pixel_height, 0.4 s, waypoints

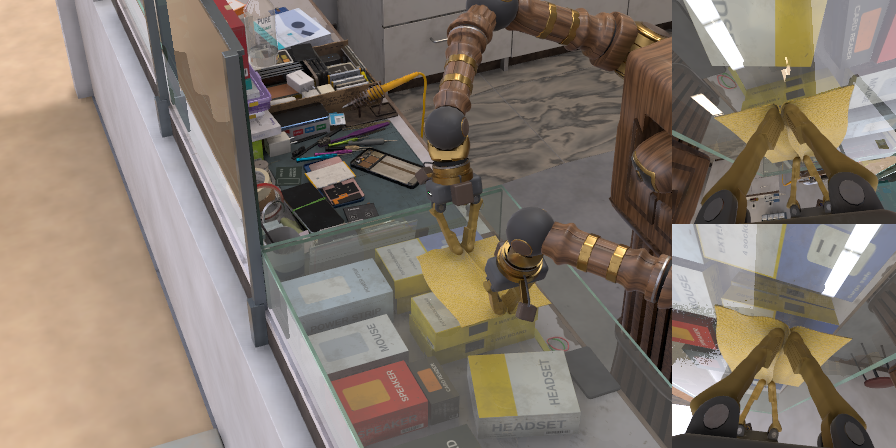R 158 1209 1510, 11 94 -33, 94 0 33, 3. L 212 1209 1358, -12 94 32, -94 0 -33, 3. Camera 1365, -3 61 79, 100 5 0

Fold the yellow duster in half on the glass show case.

R459239170500500499503 L501296170500498500503
